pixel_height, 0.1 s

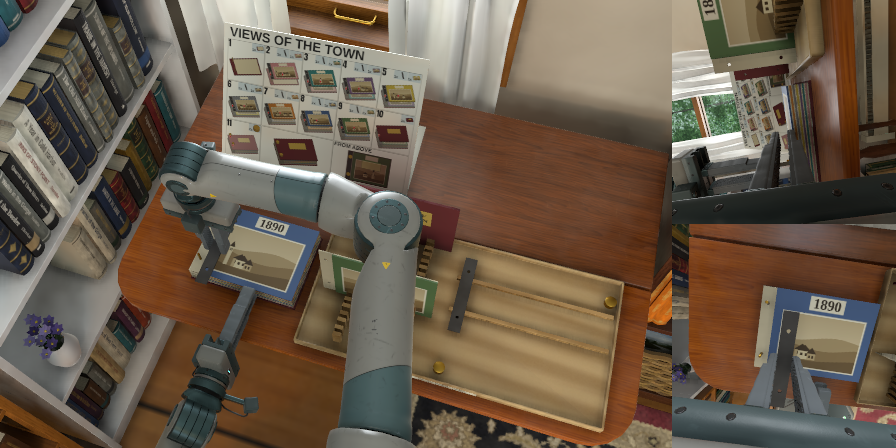R -282 1202 645, 0 100 0, 95 0 -32, 23. L -224 1251 557, 31 6 95, -2 100 -6, 12. Base. Camera 1305, -4 87 49, 100 4 0

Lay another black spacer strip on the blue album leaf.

R215242102500500500477 L247295054500500500500 B500500500
